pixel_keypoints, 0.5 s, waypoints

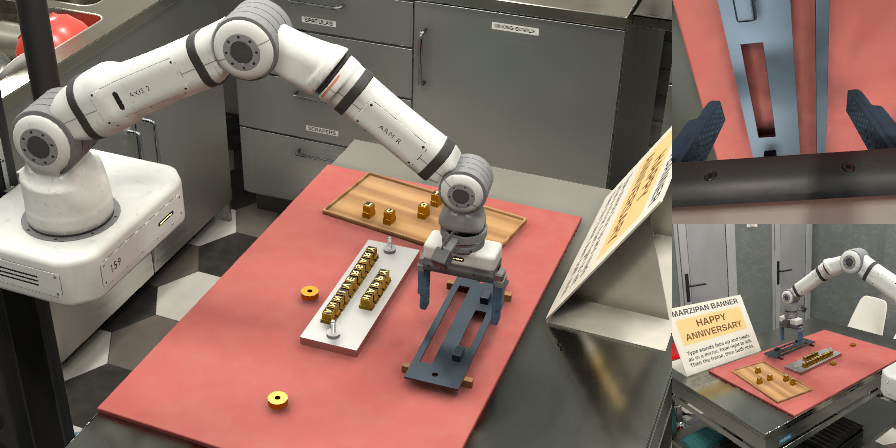R 193 131 1749, 2 85 53, -93 -18 33, 104. Base. Camera 1982, -2 -85 -53

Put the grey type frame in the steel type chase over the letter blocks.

R624530501660639501584614501 B500500500
